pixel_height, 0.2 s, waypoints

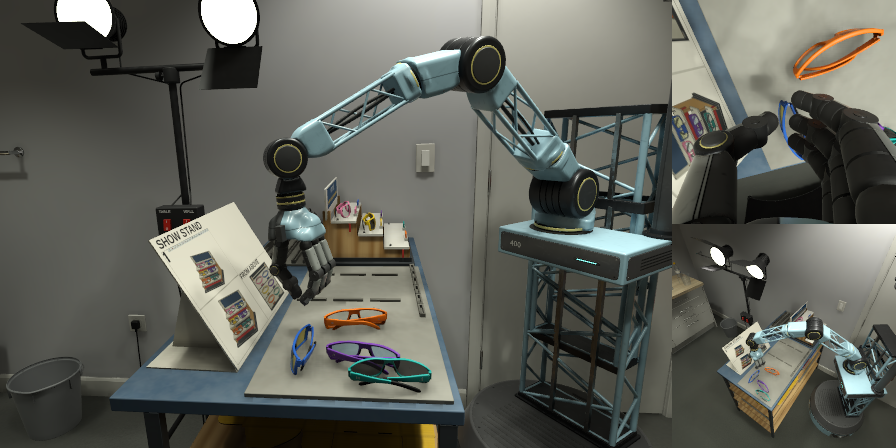R -80 328 844, 9 100 -3, 92 -9 -39, 12, tips 0 -19 176, 30 17 178, 0 16 178, -30 17 179. Base. Camera 452, -1 22 98, 100 3 0

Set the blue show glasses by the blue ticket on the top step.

R297304107500478501501t500500500i500500499m500499500r500499500 B500500500
